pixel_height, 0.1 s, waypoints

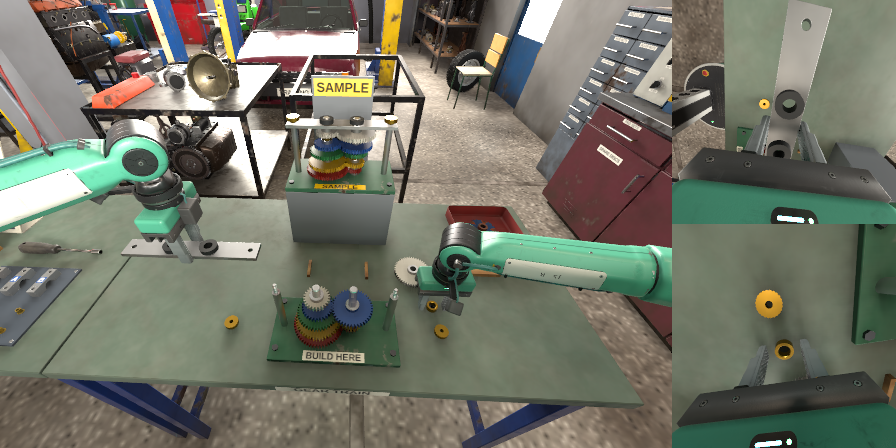R 235 589 346, 0 100 1, -100 0 4, 46. L -284 398 357, 0 100 0, 4 0 100, 39. Base. Camera 606, 0 68 73, 100 0 0

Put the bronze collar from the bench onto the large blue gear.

R432304016500501500455 L190246209500500500490 B500500500
